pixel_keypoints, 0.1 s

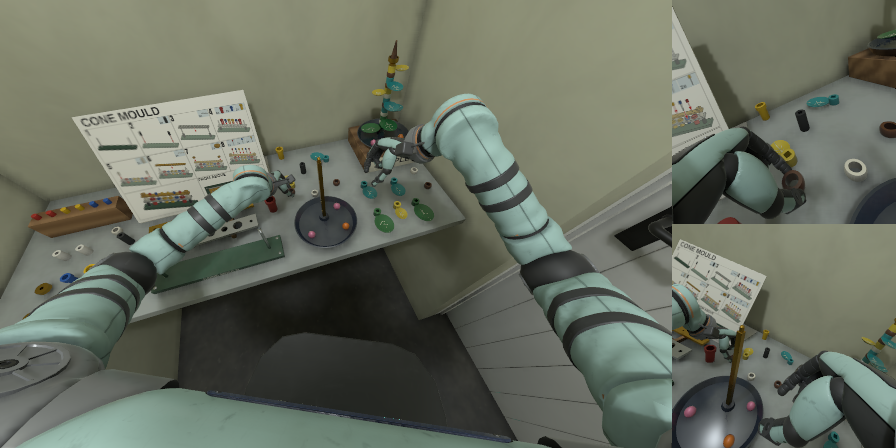R 79 -110 501, -39 62 68, -31 -79 54, 19, tips 13 18 105, 13 61 105, 5 37 62. L -146 -106 712, 41 38 83, 35 78 -52, 10, tips 12 -24 104, 13 -56 105, 6 -37 56. Base. Camera 573, -1 -56 -83

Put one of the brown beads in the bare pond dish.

R565352499538436496530416503t500500500i500500500m500500500 L424396429453438442452431436t501491498i501510497m500500498 B500500500
